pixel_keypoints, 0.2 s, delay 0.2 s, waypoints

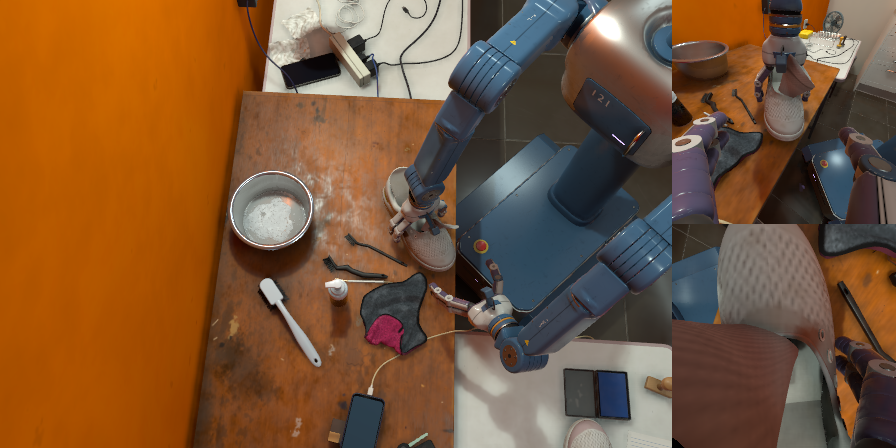R 200 0 1641, 5 39 92, -90 42 -12, 110, tips 0 -65 145, 12 63 147, -12 63 147. L 282 120 1487, -37 -58 73, 90 -41 13, 124, tips 0 71 146, 12 -70 147, -12 -70 147. Camera 1576, -3 -36 -93

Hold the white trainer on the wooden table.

R584455474604472475559504475t500506500i500494500m500495500 L651629507651553507593597506t500500500i500500500m500500500
